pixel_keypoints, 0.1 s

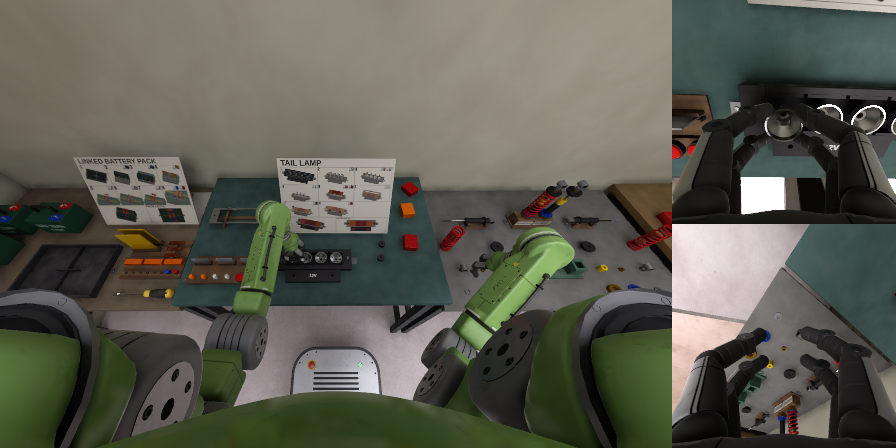R 474 166 721, 11 45 89, -63 -66 41, 37, tips 18 -27 147, 18 27 147, -18 27 147, -18 -27 147. L -168 114 844, 1 54 84, 100 -2 0, 22, tips 18 19 146, 18 -19 146, -18 -20 146, -18 19 145. Base. Head 0 57. Camera 821, 0 -54 -84

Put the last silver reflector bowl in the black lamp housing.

R671562500657586503643570498i500500500m500500500r500500500 L447522503457546502450545502t499491497i501513496m501513496r501487495 B500500500 E500499
